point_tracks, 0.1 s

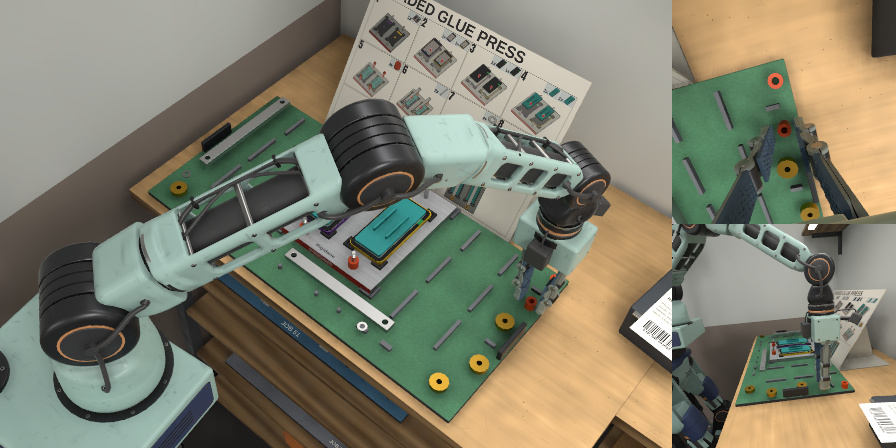R 308 110 1315, -1 62 78, 76 52 -40, 28. Base. Camera 1137, 1 -62 -78
0: (548.7, 247.3, 1.221)
1: (519.8, 284.9, 1.324)
2: (545.6, 301.8, 1.305)
base: (0.000, 0.000, 0.000)

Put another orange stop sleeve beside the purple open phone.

0: (548.1, 249.0, 1.224)
1: (519.3, 286.4, 1.327)
2: (545.1, 303.2, 1.308)
